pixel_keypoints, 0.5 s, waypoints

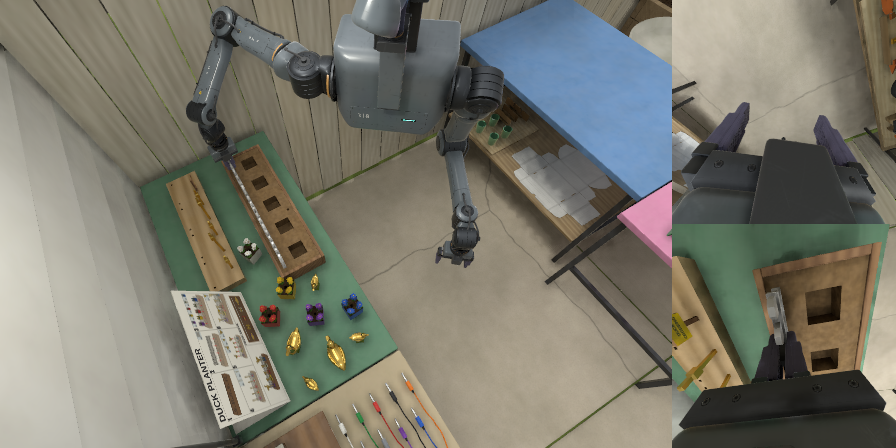R -421 -236 1508, 6 46 89, 87 -46 18, 11. L 437 141 1427, 6 46 88, -98 -14 14, 94. Base. Camera 2117, -6 -46 -89

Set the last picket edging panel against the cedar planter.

R386383503389416502401408504 L621535500 B500500500
